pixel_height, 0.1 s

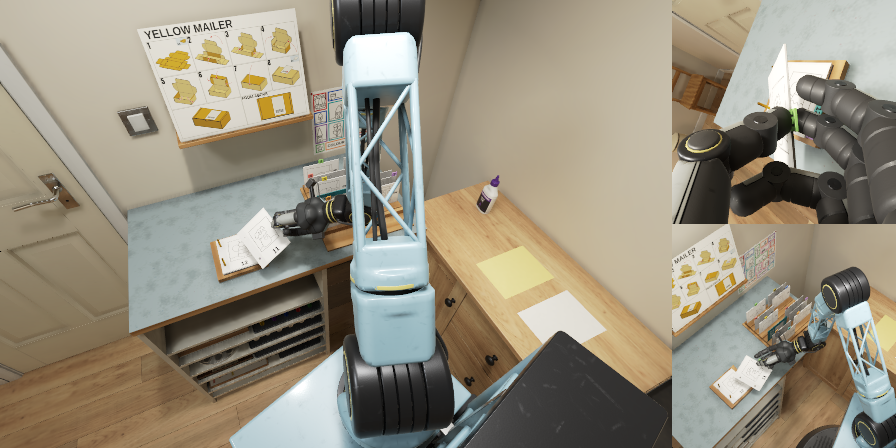R -171 735 635, -86 48 19, 50 67 55, 0, tips 0 -4 173, 30 19 178, 0 15 176, -30 -25 119. Camera 906, 0 76 65, 100 0 0

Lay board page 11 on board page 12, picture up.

R264223161484509508500t500522486i500500500m500476489r500500500
